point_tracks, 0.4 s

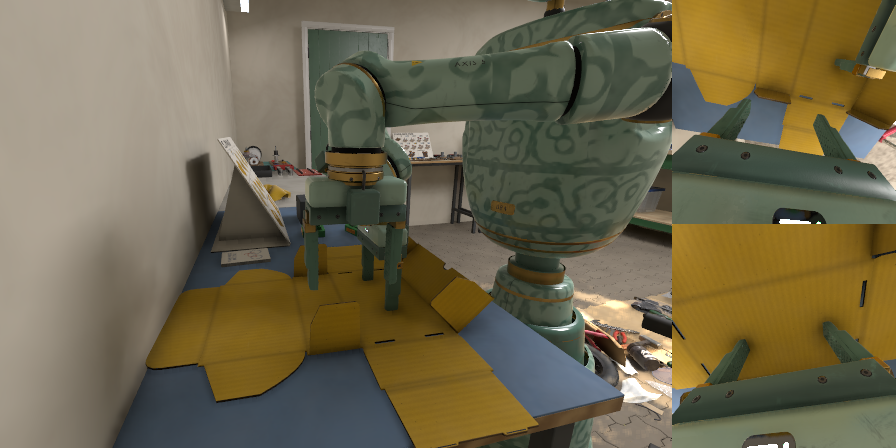R 75 111 581, 0 96 27, -24 -26 94, 103. L 21 64 413, -1 96 27, 98 -4 20, 88. Base. Camera 278, -1 -96 -27
0: (379.7, 220.1, 0.549)
1: (391.7, 303.0, 0.523)
2: (366.1, 272.1, 0.638)
10: (354.3, 178.2, 0.381)
11: (392.5, 271.1, 0.424)
12: (308.5, 277.4, 0.402)
base: (0.000, 0.000, 0.000)

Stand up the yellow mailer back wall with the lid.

0: (379.5, 225.3, 0.552)
1: (391.5, 308.0, 0.526)
2: (366.0, 276.3, 0.642)
10: (341.0, 182.5, 0.379)
11: (378.2, 276.8, 0.421)
12: (292.9, 281.1, 0.399)
